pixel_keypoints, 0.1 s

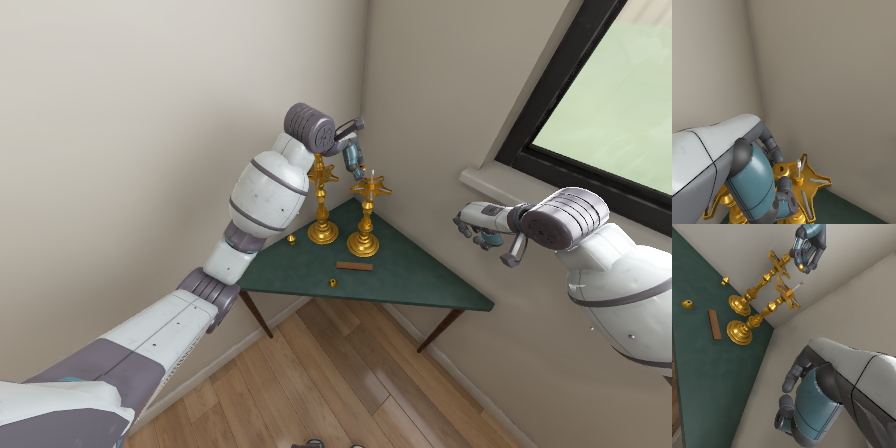R 375 39 646, 30 50 81, -49 -65 58, 0, tips 24 45 133, 27 71 136, 9 55 93. L 76 -158 708, 48 61 63, -6 74 -67, 11, tips 26 -35 133, 26 -78 135, 9 -56 78. Base. Head 6 48. Camera 804, 0 -67 -74

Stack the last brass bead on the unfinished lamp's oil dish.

R644485499638523500632516500t500500500i500500500m500500500 L517360509534416507535409496t501487495i502513494m500500500 E500500
